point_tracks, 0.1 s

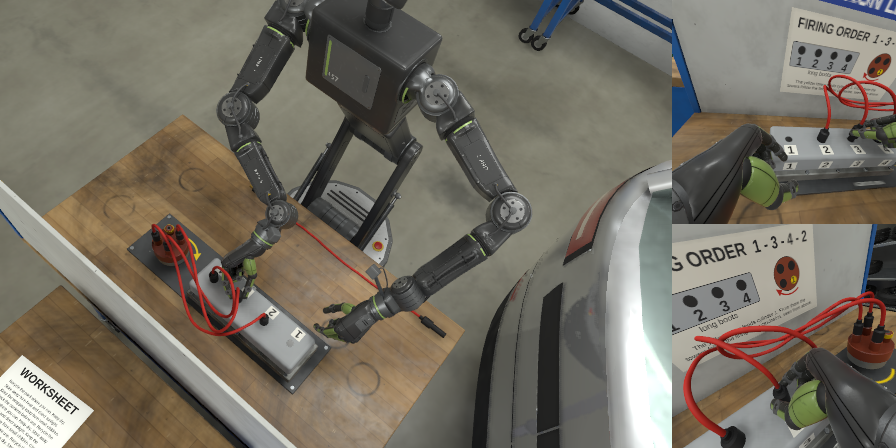R -240 170 1306, -4 98 20, -99 -1 -11, 7, tips 17 31 124, 16 61 125, 7 45 63, -10 43 56, -22 42 51. L -32 230 1304, -71 3 70, 47 -73 50, 18, tips 15 -24 124, 15 -70 126, 6 -44 74, -10 -40 66, -21 -39 59. Base. Camera 1369, 12 -49 -86
0: (236.7, 244.9, 1.281)
1: (242.4, 292.7, 1.307)
2: (231.2, 292.7, 1.304)
3: (0.017, 0.031, 0.124)
4: (0.016, 0.061, 0.125)
5: (0.007, 0.045, 0.063)
6: (-0.010, 0.043, 0.056)
7: (-0.022, 0.042, 0.051)
10: (358.5, 322.8, 1.219)
11: (325.6, 311.4, 1.313)
12: (318.2, 324.0, 1.294)
13: (0.015, -0.024, 0.124)
14: (0.015, -0.070, 0.126)
15: (0.006, -0.044, 0.074)
16: (-0.010, -0.040, 0.066)
17: (-0.021, -0.039, 0.059)
base: (0.000, 0.000, 0.000)

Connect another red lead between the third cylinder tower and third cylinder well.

0: (236.9, 249.5, 1.300)
1: (241.3, 296.2, 1.327)
2: (233.1, 296.3, 1.325)
3: (0.019, 0.064, 0.110)
4: (0.022, 0.030, 0.110)
10: (358.1, 323.6, 1.219)
11: (325.3, 312.1, 1.313)
12: (317.9, 324.7, 1.295)
14: (0.015, -0.070, 0.125)
15: (0.006, -0.043, 0.073)
16: (-0.010, -0.040, 0.065)
17: (-0.022, -0.039, 0.059)
